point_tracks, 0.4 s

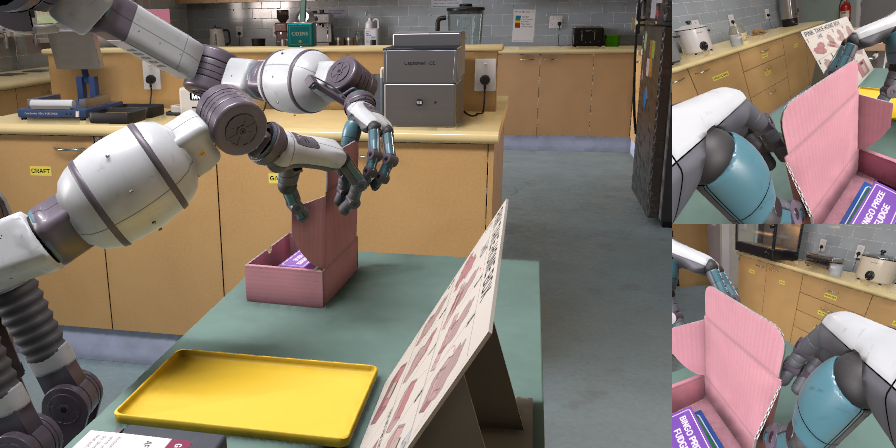R -23 -31 1294, 10 73 67, 94 -29 18, 46, tips 21 25 153, 30 91 155, 6 91 155. L 43 -86 1498, -20 97 -16, -61 1 79, 47, tips 21 -24 153, 30 -91 154, 6 -92 154. Base. Camera 1269, -2 -97 -26
0: (312.3, 145.6, 1.214)
1: (301.7, 210.0, 1.289)
2: (340.0, 198.5, 1.300)
3: (0.021, 0.025, 0.153)
4: (0.030, 0.091, 0.155)
5: (0.006, 0.091, 0.155)
10: (369.9, 117.7, 1.518)
11: (346.7, 178.5, 1.525)
12: (369.0, 176.7, 1.472)
13: (0.021, -0.024, 0.153)
14: (0.030, -0.091, 0.154)
15: (0.006, -0.092, 0.154)
base: (0.000, 0.000, 0.000)

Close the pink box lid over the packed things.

0: (318.4, 144.8, 1.238)
1: (306.6, 207.9, 1.313)
2: (344.1, 197.0, 1.325)
4: (0.030, 0.091, 0.154)
10: (365.0, 120.2, 1.497)
11: (341.3, 181.7, 1.504)
12: (364.3, 180.1, 1.451)
15: (0.005, -0.092, 0.154)
